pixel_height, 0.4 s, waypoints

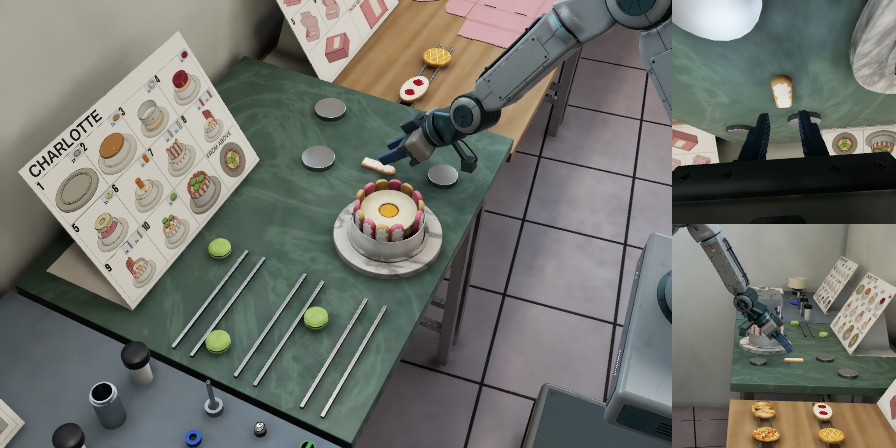R 100 1011 1112, -61 72 33, -46 1 -89, 31. Base. Camera 1065, 0 74 67, 100 1 0

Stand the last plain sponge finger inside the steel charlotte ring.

R388165017500501503500 B500500500
